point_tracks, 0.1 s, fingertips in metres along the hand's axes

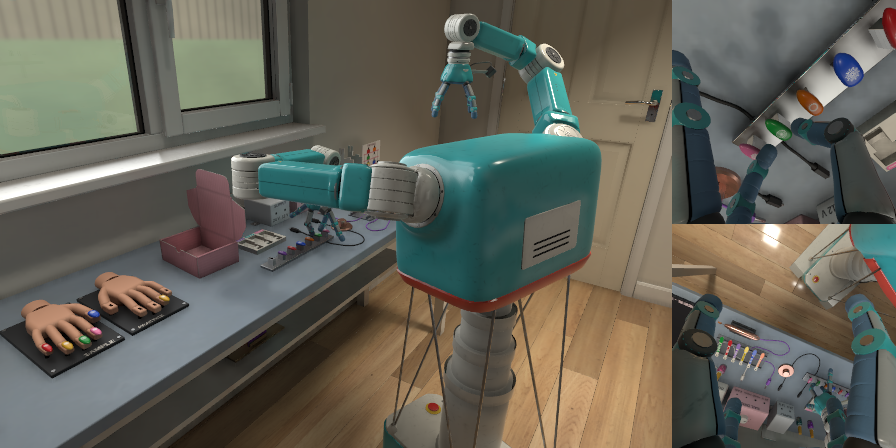R 328 -315 1286, -1 93 38, -82 21 -53, 126, tips 0 -73 123, 72 0 123, 0 72 123, -72 0 123. L -57 17 1339, -11 89 45, -59 30 -75, 23, tips 0 18 123, 92 0 112, 0 -18 123, -95 0 110. Base. Camera 560, 0 -93 -37
0: (457.0, 64.7, 1.240)
1: (469.8, 108.1, 1.325)
2: (433.9, 112.2, 1.247)
3 thumb: (0.000, -0.073, 0.123)
4 index: (0.072, 0.000, 0.123)
5 middle: (0.000, 0.072, 0.123)
6 ring: (-0.072, 0.000, 0.123)
10: (319.5, 190.8, 1.286)
11: (310.8, 231.1, 1.323)
12: (320.0, 226.5, 1.355)
13 thumb: (0.000, 0.018, 0.123)
14 index: (0.092, 0.000, 0.112)
15 middle: (0.000, -0.018, 0.123)
16 ring: (-0.095, 0.000, 0.110)
base: (0.000, 0.000, 0.000)

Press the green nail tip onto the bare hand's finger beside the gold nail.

0: (457.0, 64.7, 1.240)
1: (469.8, 108.1, 1.324)
2: (433.9, 112.2, 1.247)
10: (319.4, 193.3, 1.289)
11: (310.8, 233.4, 1.327)
12: (319.8, 228.8, 1.358)
14 index: (0.095, 0.000, 0.109)
16 ring: (-0.096, 0.000, 0.109)
